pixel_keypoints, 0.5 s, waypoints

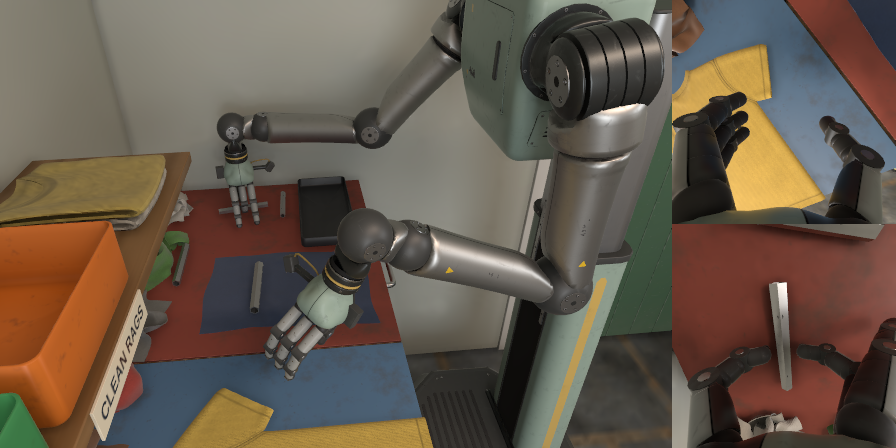R -257 -48 1377, 2 83 55, 28 53 -80, 26, tips 0 -23 129, 23 102 130, 0 21 130, -23 102 130. L -53 199 795, -40 78 47, 59 -18 79, 84, tips 0 52 145, 23 -50 147, 0 -50 147, -23 -50 147. Base. Camera 1511, -3 -84 -54

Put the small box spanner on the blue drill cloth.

R402422506406472507409486502t500499500i500501500m500500500r500501500 L496603500487665502443703497t500500500i500500500m500500500r500500500 B500500500
